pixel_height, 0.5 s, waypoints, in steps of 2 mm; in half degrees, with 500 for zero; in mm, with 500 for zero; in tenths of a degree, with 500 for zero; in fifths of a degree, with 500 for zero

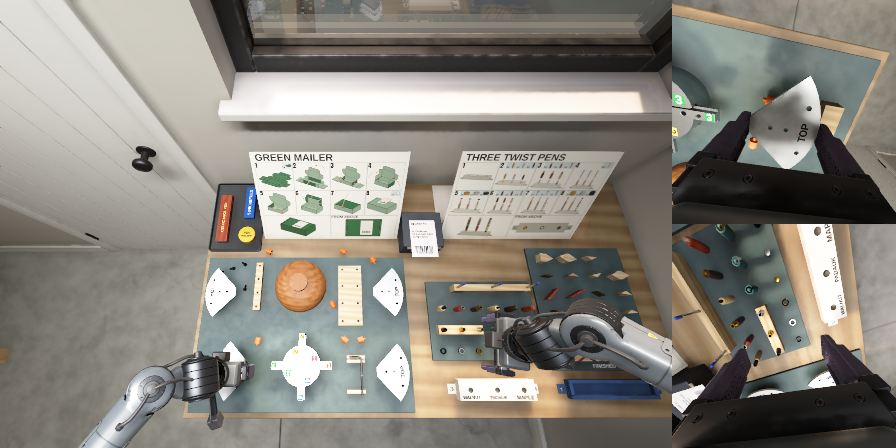R 359 783 4, 0 100 0, -17 0 -98, 94. L -263 875 -59, 0 100 0, -100 0 0, 85. Base. Head 0 69. Camera 1813, 0 93 36, 100 0 0

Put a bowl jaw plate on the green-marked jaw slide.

R489343515 L275366476500500500490
